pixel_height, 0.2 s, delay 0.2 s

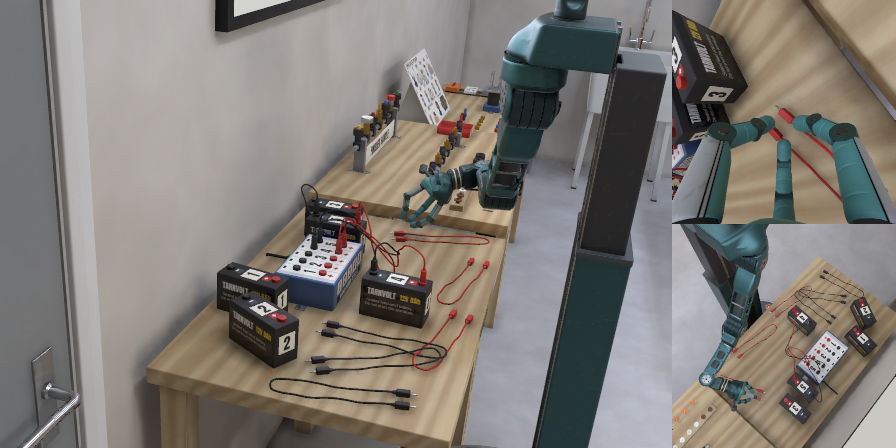R 265 833 2030, -60 80 -4, 80 60 5, 26, tips 0 -21 152, 18 11 153, -19 11 152. Base. Camera 888, 3 39 92, 100 -6 0

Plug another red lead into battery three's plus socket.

R405221042500501500499t500500500i501500500m500500500 B500500500
